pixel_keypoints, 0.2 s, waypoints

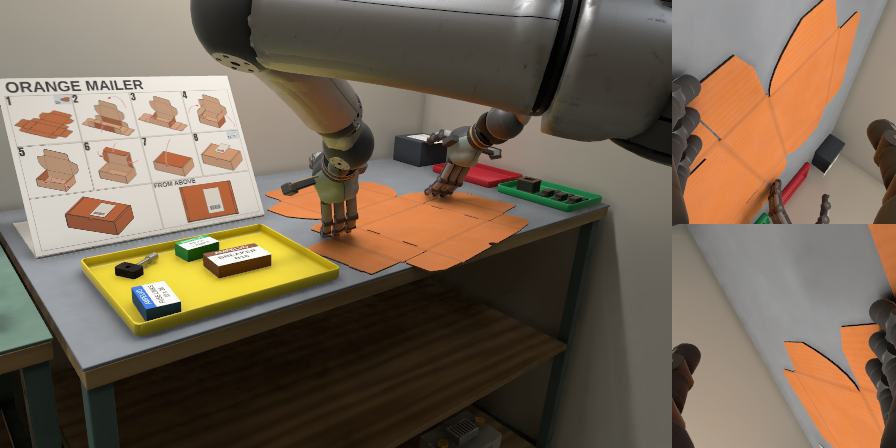R 236 -140 1325, -47 31 83, 4 94 -33, 119, tips 0 -70 145, 23 65 147, 0 67 147, -23 68 147. L -19 -51 1039, -16 29 94, -31 -92 23, 118, tips 0 69 145, 23 -64 148, 0 -67 147, -23 -68 146. Base. Camera 367, 5 -94 -33

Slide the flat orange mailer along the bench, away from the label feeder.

R675391453632381458641468454t500501501i500508497m500501500r500501500 L531430472505415476530521474t500500500i500488495m500497500r500501501 B500499500
